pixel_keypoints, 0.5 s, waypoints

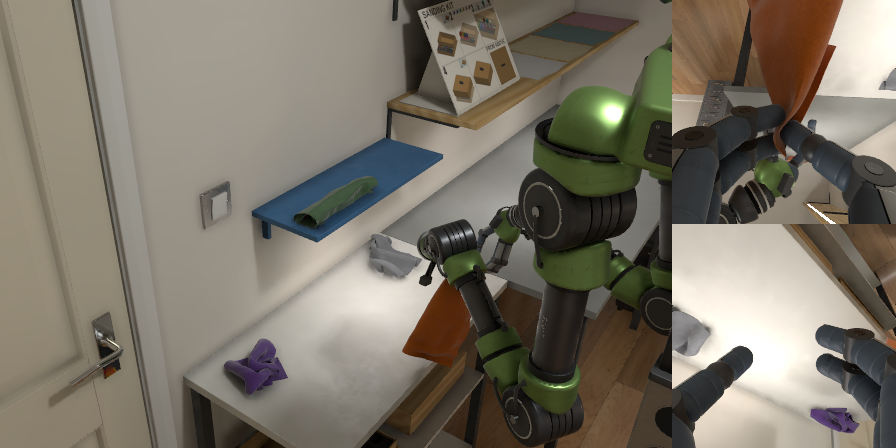R 374 91 1702, -43 75 50, 20 62 -76, 44, tips 0 -31 145, 12 30 146, -12 30 146. L 268 99 1494, 44 40 81, -75 -34 57, 0, tips 0 6 143, 12 -8 145, -12 -7 145. Camera 1093, 1 -87 -50

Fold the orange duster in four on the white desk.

R673497510640535507649561503t500500500i500499500m500500500 L578497517588527517596532517t500494498i500505498m500505498
